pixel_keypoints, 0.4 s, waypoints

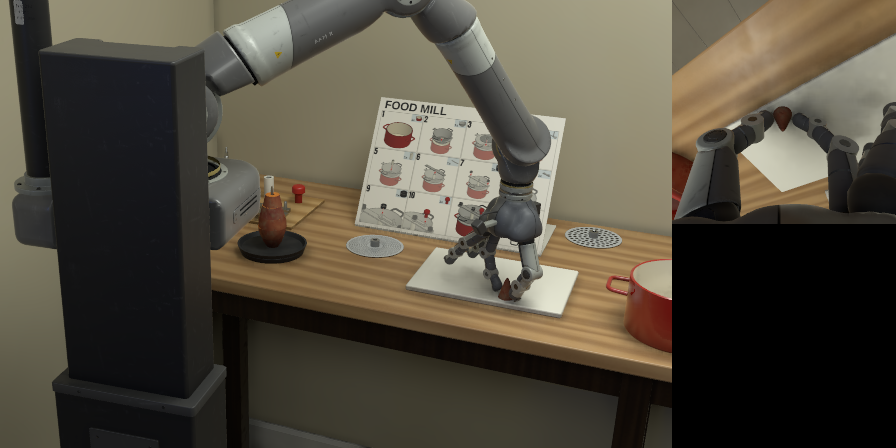R 319 113 1789, -3 93 38, -58 -32 75, 25, tips 0 -26 176, 30 124 157, 0 22 178, -30 124 157. Base. Camera 791, 2 -93 -36

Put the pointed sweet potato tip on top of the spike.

R674502501672593505663586496t500505499i500500500m500492499r500500500 B500500500
